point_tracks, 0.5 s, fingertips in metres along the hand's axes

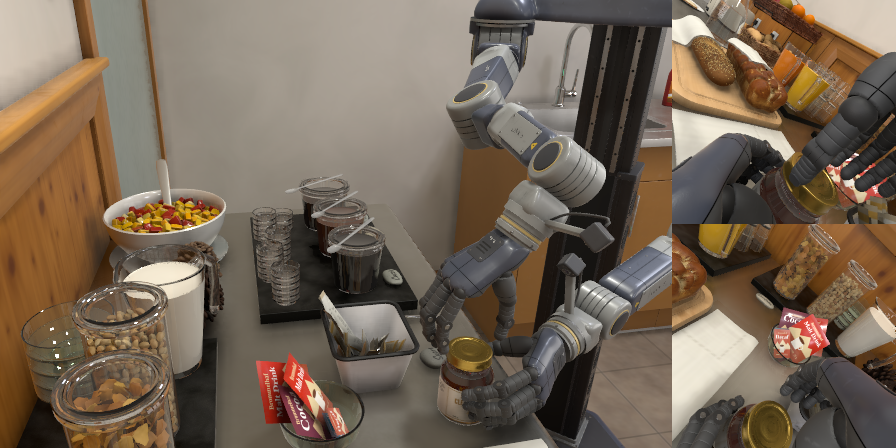R 175 145 730, 1 91 41, -96 12 -25, 69, tips 15 6 124, 21 90 125, 4 91 125, -12 91 122, -28 93 108. L 175 202 753, -97 21 15, 5 -41 91, 71, tips 15 -4 125, 21 -90 126, 4 -89 126, -12 -89 122, -28 -94 108. Camera 546, 0 -91 -41
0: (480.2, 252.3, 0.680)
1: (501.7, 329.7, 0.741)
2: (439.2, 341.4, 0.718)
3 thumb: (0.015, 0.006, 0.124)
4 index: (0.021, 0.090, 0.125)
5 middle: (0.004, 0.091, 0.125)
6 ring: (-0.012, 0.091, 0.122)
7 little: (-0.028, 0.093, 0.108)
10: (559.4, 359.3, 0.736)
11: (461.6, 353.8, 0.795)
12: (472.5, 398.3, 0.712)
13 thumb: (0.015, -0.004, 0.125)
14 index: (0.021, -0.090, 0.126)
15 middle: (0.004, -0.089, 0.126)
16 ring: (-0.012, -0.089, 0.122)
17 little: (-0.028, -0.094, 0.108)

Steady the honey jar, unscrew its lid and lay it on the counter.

0: (477.5, 266.7, 0.688)
1: (499.2, 342.1, 0.749)
2: (436.8, 354.1, 0.726)
3 thumb: (0.015, 0.004, 0.124)
4 index: (0.021, 0.089, 0.126)
5 middle: (0.004, 0.089, 0.125)
6 ring: (-0.012, 0.090, 0.122)
7 little: (-0.028, 0.092, 0.108)
10: (559.1, 359.0, 0.736)
11: (462.6, 358.2, 0.786)
12: (470.9, 392.4, 0.722)
13 thumb: (0.016, -0.021, 0.125)
14 index: (0.021, -0.079, 0.126)
15 middle: (0.004, -0.081, 0.125)
16 ring: (-0.013, -0.083, 0.122)
17 little: (-0.027, -0.081, 0.109)
